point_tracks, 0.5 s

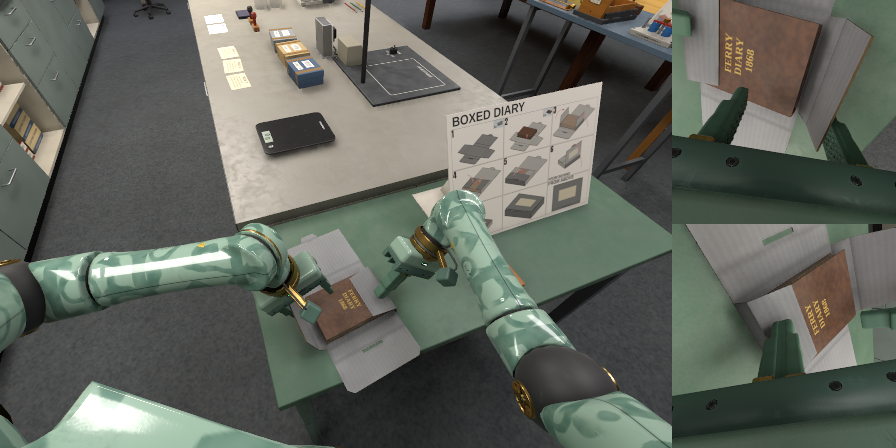R 92 135 632, -57 72 39, -74 -25 -62, 0. L -49 144 604, 31 48 82, -83 56 -1, 71. Base. Camera 610, 0 -64 -76
0: (421.4, 248.9, 0.585)
1: (384.0, 290.7, 0.638)
2: (377.5, 289.6, 0.626)
10: (281.4, 277.4, 0.505)
11: (289.6, 311.7, 0.603)
12: (328.9, 285.2, 0.604)
base: (0.000, 0.000, 0.000)

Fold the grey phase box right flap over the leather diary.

0: (420.6, 251.1, 0.590)
1: (384.1, 292.7, 0.644)
2: (377.4, 291.5, 0.631)
10: (308.9, 260.0, 0.511)
11: (302.2, 302.7, 0.604)
12: (353.4, 270.7, 0.613)
